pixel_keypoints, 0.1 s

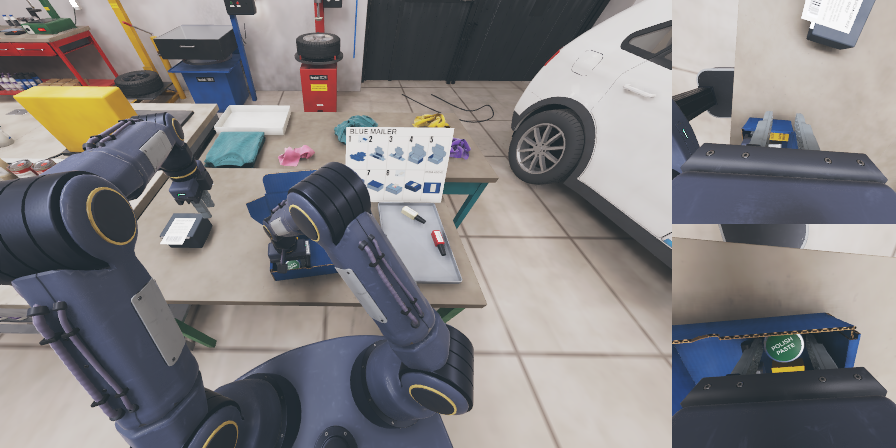R -149 143 764, 0 63 77, -99 11 -10, 62. L -356 -43 621, 0 63 78, -15 -77 62, 32. Base. Camera 1588, 0 -63 -78

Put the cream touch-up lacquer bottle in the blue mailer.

R449527480469555483441560481 L349424500374466500370486500 B500500500
